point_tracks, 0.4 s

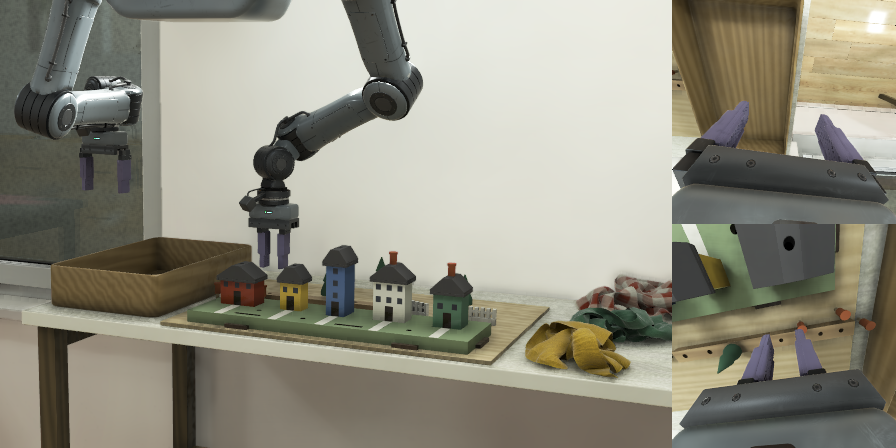R -130 79 2281, -1 99 14, -92 -6 39, 32. L -514 -84 2426, -1 99 14, -87 -8 48, 94. Base. Camera 517, 1 -99 -15
0: (272.8, 203.9, 2.264)
1: (284.0, 261.7, 2.271)
2: (261.7, 259.8, 2.291)
10: (103.6, 131.3, 2.409)
11: (85.2, 183.6, 2.454)
12: (124.5, 186.8, 2.398)
base: (0.000, 0.000, 0.000)

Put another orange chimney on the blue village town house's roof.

0: (261.9, 219.8, 2.289)
1: (272.9, 276.9, 2.296)
2: (250.9, 274.7, 2.317)
10: (103.4, 131.2, 2.409)
11: (85.0, 183.6, 2.453)
12: (124.3, 186.7, 2.398)
